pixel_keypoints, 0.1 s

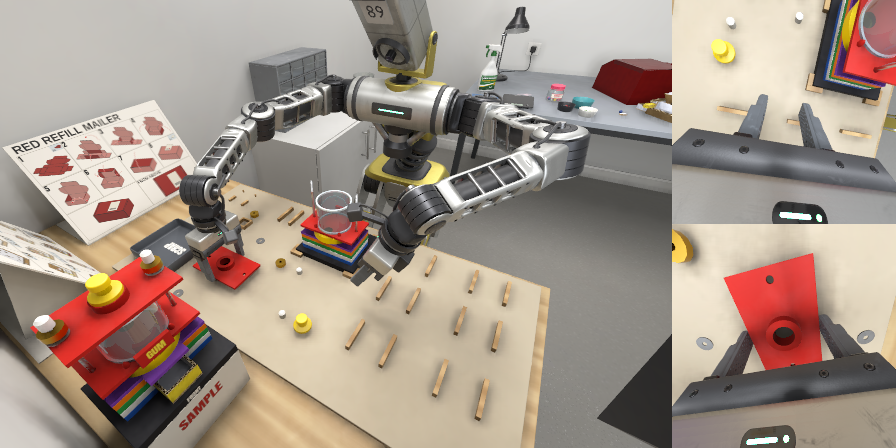R -269 96 768, 3 78 62, -52 54 -66, 87. L 55 94 629, -37 55 75, 52 -55 66, 42. Base. Camera 1398, -3 -78 -62

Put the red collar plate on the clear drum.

R376482473404524473373561477 L557522500 B500500500
